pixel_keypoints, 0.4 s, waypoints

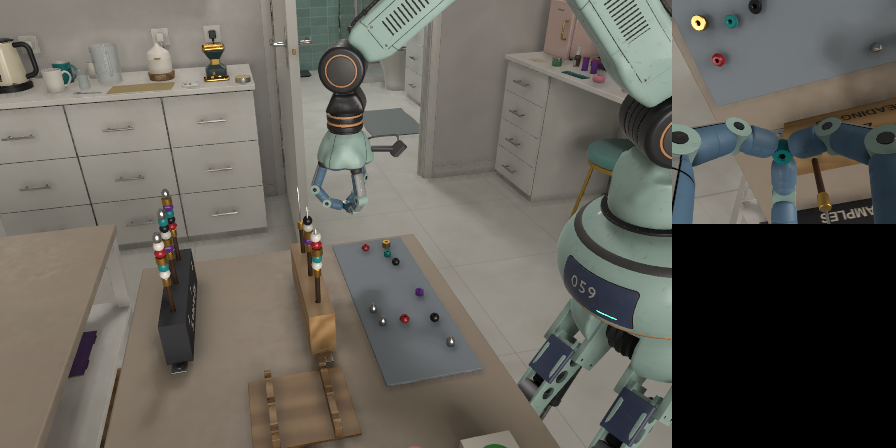R 19 -27 930, 2 88 48, -55 41 -73, 9, tips 0 -13 131, 11 6 131, -11 6 131. Base. Camera 562, -3 -88 -48

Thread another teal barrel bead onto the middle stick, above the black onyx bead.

R481340388487444394482451397t500504497i494497496m506496496
